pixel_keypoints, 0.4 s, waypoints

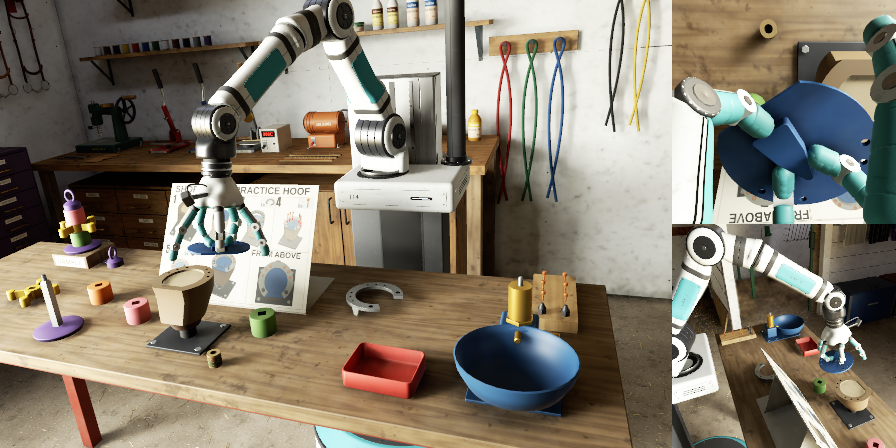R -237 51 1090, -1 98 20, -25 -20 95, 36, tips 0 -26 132, 89 -29 145, 16 21 133, -16 21 133, -89 -29 145. Base. Camera 596, -9 -94 -33

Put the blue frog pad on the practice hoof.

R343457511349544533360533517t500502499i500500500m495498497r505497497l499500500 B500500500
